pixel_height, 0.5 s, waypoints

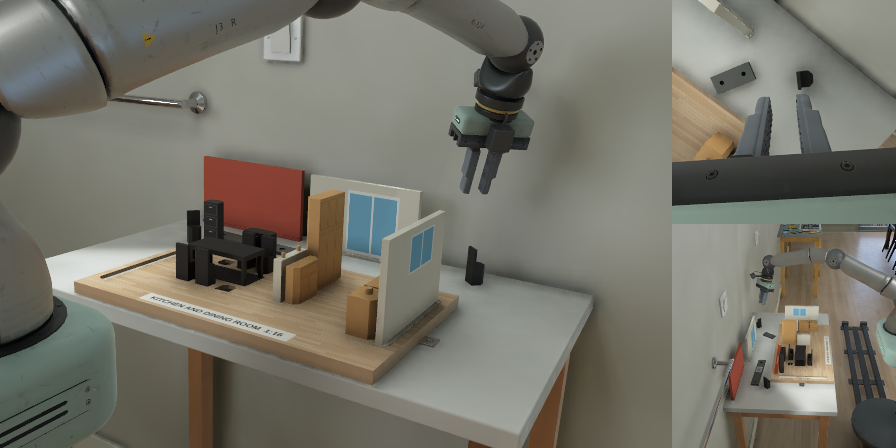R 227 189 1007, -9 95 29, 98 3 21, 21. Base. Camera 360, 1 25 97, 100 -5 0

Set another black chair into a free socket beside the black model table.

R474231088505492498500 B500500500
